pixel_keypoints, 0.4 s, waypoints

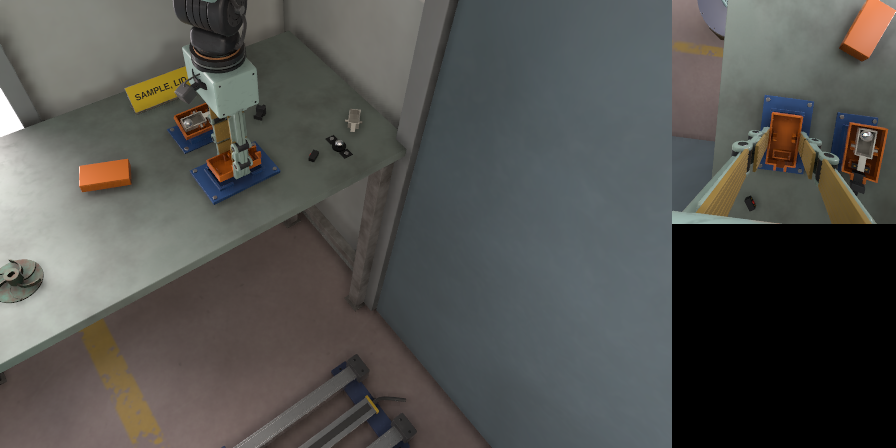R -211 -138 1052, -6 59 80, -59 -67 45, 55. Camera 835, 6 -58 -81

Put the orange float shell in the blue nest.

R391336509407417510390387507
